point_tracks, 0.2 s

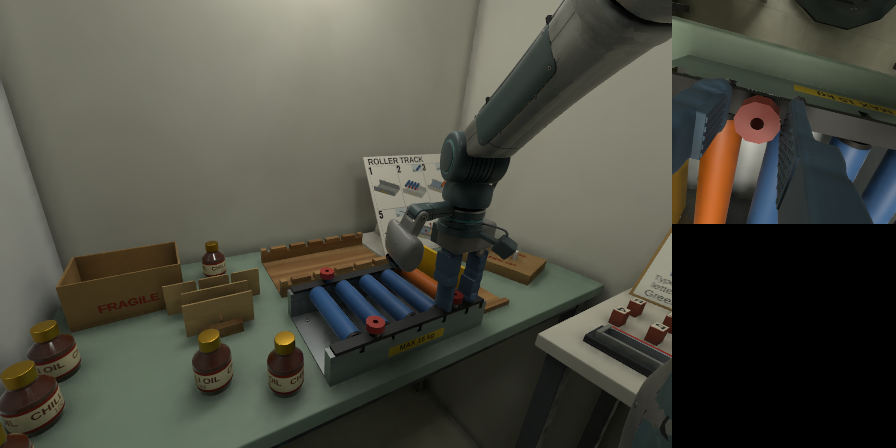R 194 135 527, -3 94 35, -91 12 -40, 38. Base. Camera 377, 3 -94 -34
0: (456.9, 237.0, 0.484)
1: (457.4, 295.9, 0.538)
2: (432.3, 303.4, 0.515)
base: (0.000, 0.000, 0.000)

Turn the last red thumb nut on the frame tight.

0: (461.3, 238.7, 0.478)
1: (454.1, 294.2, 0.543)
2: (444.4, 310.1, 0.499)
